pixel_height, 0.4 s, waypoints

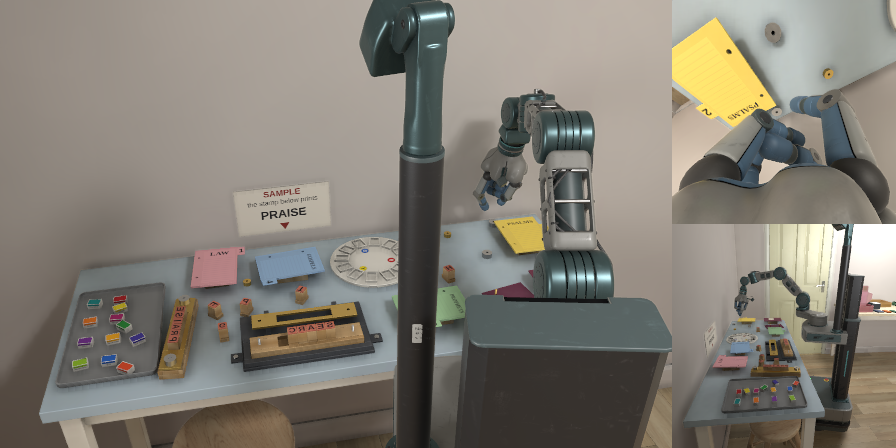R 362 814 1427, -11 98 19, -45 -22 87, 0, tips 0 23 128, 24 0 157, 0 -17 94, -24 0 157. Base. Camera 920, -2 52 86, 100 4 0

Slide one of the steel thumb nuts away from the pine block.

R497205070500468499501t500503497i500500500m500498500r500500500 B500500500
